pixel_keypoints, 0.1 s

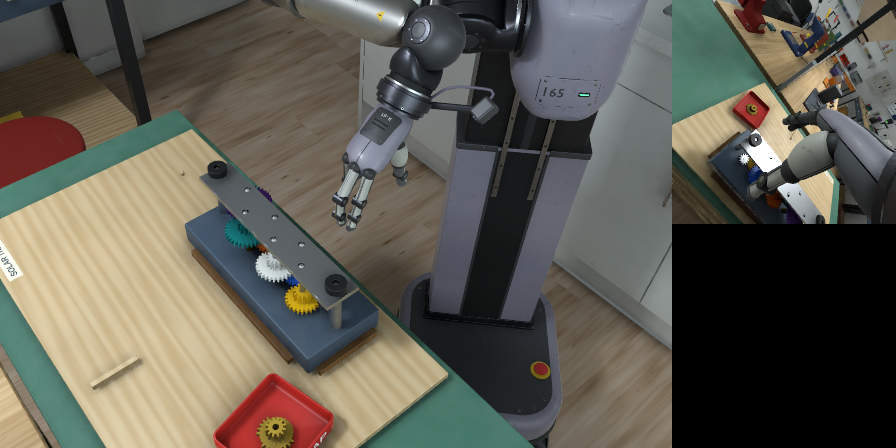R 47 -30 851, -1 68 73, -70 52 -49, 81, tips 13 -10 103, 20 89 104, 6 90 105, -8 34 55. Base. Camera 1730, 1 -68 -74

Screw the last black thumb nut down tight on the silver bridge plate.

done
